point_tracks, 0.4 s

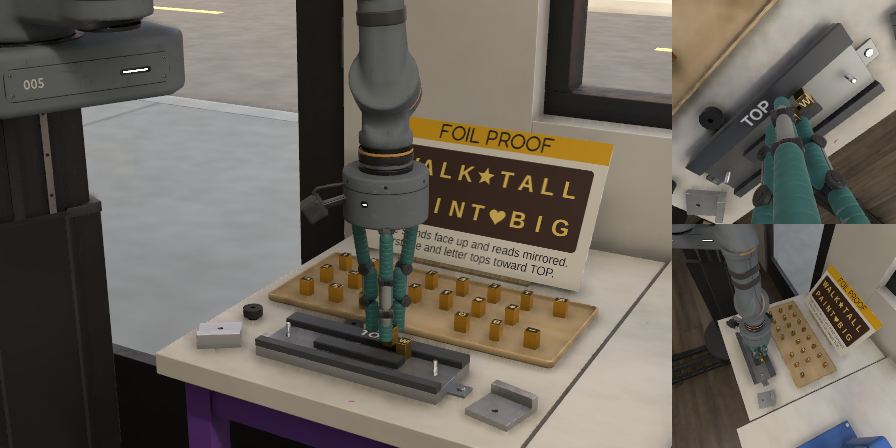R 60 122 1248, 1 94 33, 86 16 -49, 20. Camera 587, -1 -94 -34
0: (384.5, 230.5, 1.208)
1: (369.8, 319.7, 1.258)
2: (399.0, 326.6, 1.238)

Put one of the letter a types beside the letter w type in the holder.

0: (386.2, 238.7, 1.207)
1: (372.9, 327.9, 1.256)
2: (399.1, 334.4, 1.238)
